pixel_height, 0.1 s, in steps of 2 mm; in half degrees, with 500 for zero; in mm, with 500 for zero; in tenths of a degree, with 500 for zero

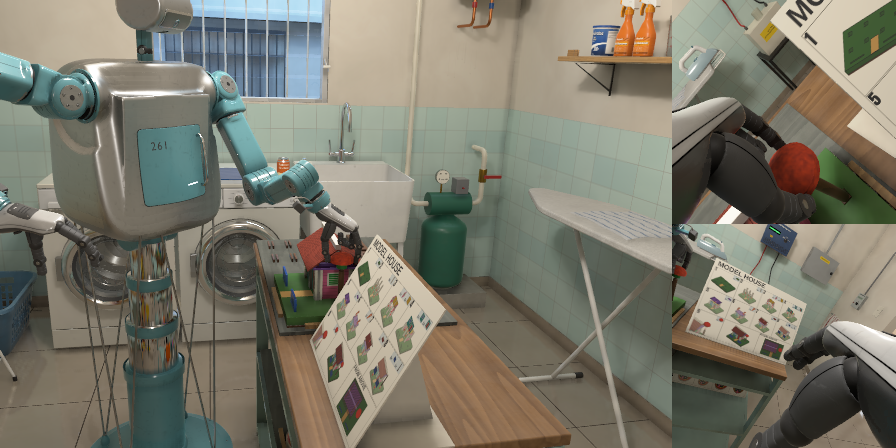R -467 370 985, 33 92 21, 94 -30 -18, 96, tips 15 -12 123, 21 106 124, 4 106 125. L 30 473 1364, 0 100 0, -100 0 -3, 34, tips 15 -15 124, 16 -83 126, 6 -45 63. Base. Camera 1450, 1 27 96, 100 -4 0

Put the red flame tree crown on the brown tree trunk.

R067262540t500500500 L340259486500500500485t501487498i501514499m500500500 B500500500
